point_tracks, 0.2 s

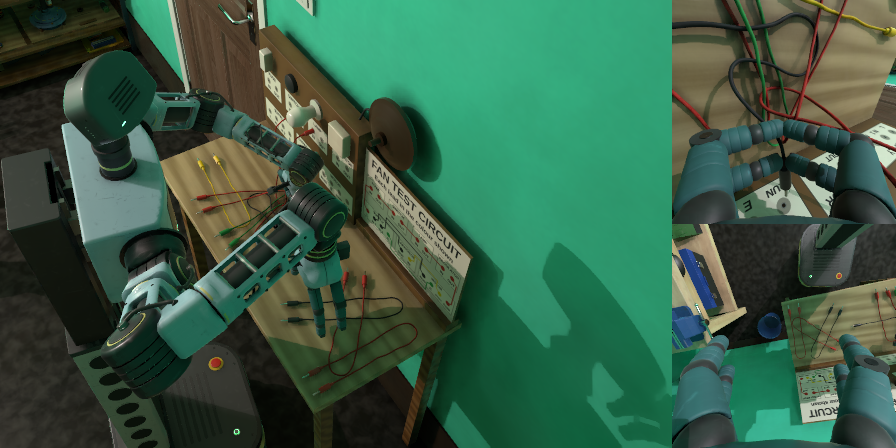R -31 122 1123, -2 63 77, -36 -72 58, 112, tips 19 -66 131, 19 66 131, -19 66 131, -19 -66 131. L -119 -96 1803, -21 20 96, -45 -89 8, 0, tips 19 5 110, 19 -6 110, -19 -9 108, -19 9 108. Base. Camera 1382, 2 -63 -77
0: (316.7, 252.4, 1.030)
1: (330.6, 325.6, 1.085)
2: (303.9, 265.1, 1.162)
3: (0.019, -0.066, 0.131)
4: (0.019, 0.066, 0.131)
5: (-0.019, 0.066, 0.131)
6: (-0.019, -0.066, 0.131)
10: (298.7, 176.6, 1.688)
11: (290.2, 185.0, 1.804)
12: (293.4, 191.4, 1.802)
13: (0.019, 0.005, 0.110)
14: (0.019, -0.006, 0.110)
15: (-0.019, -0.009, 0.108)
16: (-0.019, 0.009, 0.108)
base: (0.000, 0.000, 0.000)

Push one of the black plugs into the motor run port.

0: (316.5, 252.4, 1.030)
1: (330.4, 325.6, 1.085)
2: (303.6, 265.1, 1.162)
10: (302.6, 175.3, 1.694)
11: (293.8, 183.3, 1.810)
12: (297.0, 189.7, 1.808)
13: (0.019, 0.001, 0.107)
14: (0.019, -0.001, 0.106)
15: (-0.019, -0.007, 0.107)
16: (-0.019, 0.007, 0.107)
